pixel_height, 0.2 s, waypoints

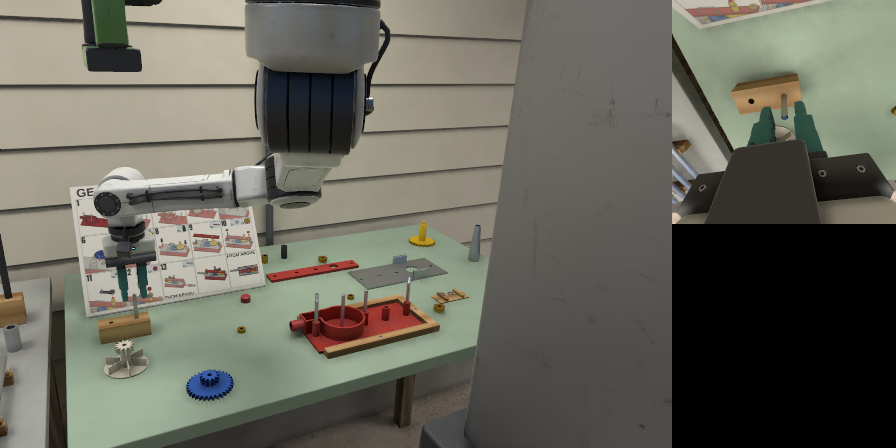R -402 513 978, 0 100 0, 89 0 46, 26. Base. Camera 609, 1 33 94, 100 -4 0

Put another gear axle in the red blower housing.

R134298081500500500500
